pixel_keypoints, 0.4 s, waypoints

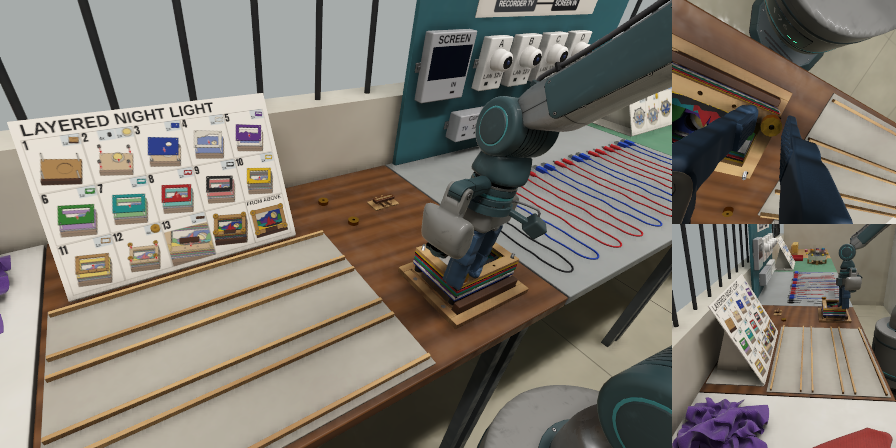R 195 87 609, -16 85 50, -75 22 -62, 34. Base. Camera 503, 5 -81 -59

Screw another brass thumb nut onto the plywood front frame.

R641482502620568505633597481 B500500500
